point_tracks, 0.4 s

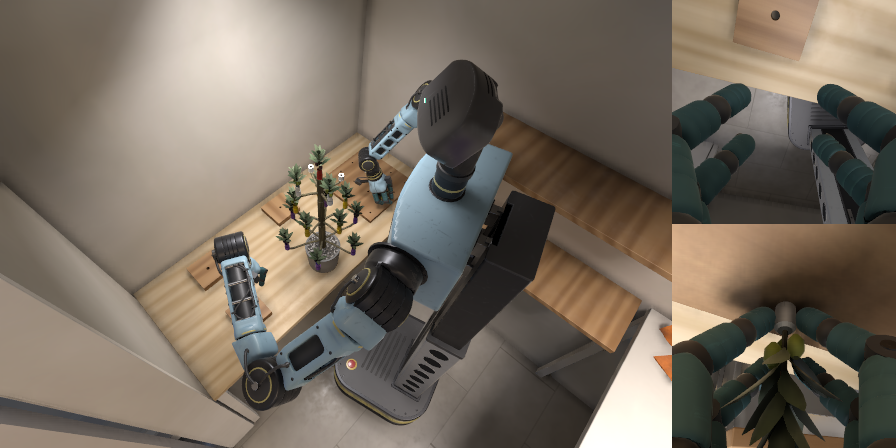R 200 -98 1465, 40 60 70, 25 -80 54, 10, tips 19 -12 132, 19 15 131, -19 14 131, -19 -13 131. L -241 178 1029, -1 56 83, 50 -72 48, 39, tips 19 28 131, 19 -28 131, -19 -28 131, -19 28 131. Base. Camera 1201, 1 -56 -83
0: (375.6, 177.7, 1.381)
1: (384.6, 201.2, 1.456)
2: (386.0, 195.4, 1.473)
3: (0.019, -0.012, 0.132)
4: (0.019, 0.015, 0.131)
5: (-0.019, 0.014, 0.131)
6: (-0.019, -0.013, 0.131)
10: (240.1, 267.1, 0.930)
11: (255.3, 278.4, 1.044)
12: (242.4, 295.2, 1.015)
13: (0.019, 0.028, 0.131)
14: (0.019, -0.028, 0.131)
15: (-0.019, -0.028, 0.131)
16: (-0.019, 0.028, 0.131)
base: (0.000, 0.000, 0.000)

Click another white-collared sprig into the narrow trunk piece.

0: (375.7, 177.7, 1.382)
1: (384.9, 200.2, 1.460)
2: (385.8, 196.4, 1.471)
3: (0.019, 0.006, 0.123)
4: (0.019, -0.008, 0.120)
5: (-0.019, -0.009, 0.120)
6: (-0.019, 0.010, 0.120)
10: (240.1, 266.9, 0.930)
11: (255.4, 278.2, 1.044)
12: (242.4, 295.1, 1.015)
14: (0.019, -0.028, 0.132)
15: (-0.019, -0.028, 0.132)
